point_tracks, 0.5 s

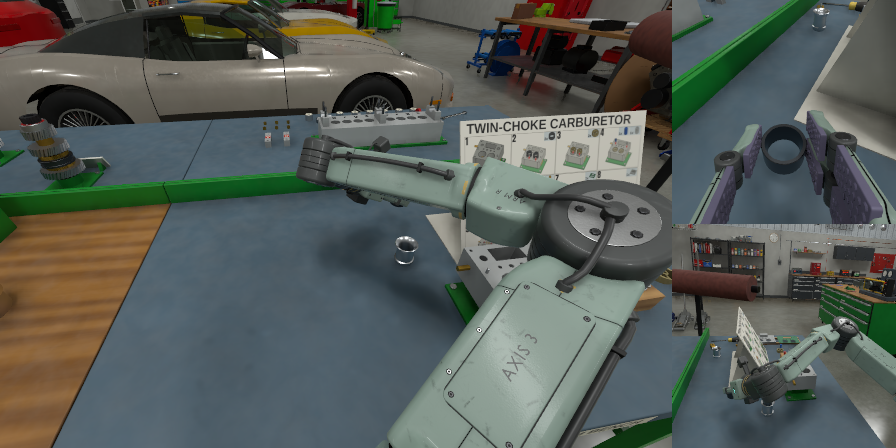R 141 -75 660, 68 11 72, 58 52 -63, 39. Base. Head -15 39. Camera 1327, 0 -77 -63
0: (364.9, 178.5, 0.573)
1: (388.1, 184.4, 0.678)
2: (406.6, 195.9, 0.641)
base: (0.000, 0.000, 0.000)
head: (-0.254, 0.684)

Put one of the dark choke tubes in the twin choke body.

0: (391.9, 194.8, 0.457)
1: (414.1, 199.1, 0.562)
2: (436.9, 212.2, 0.530)
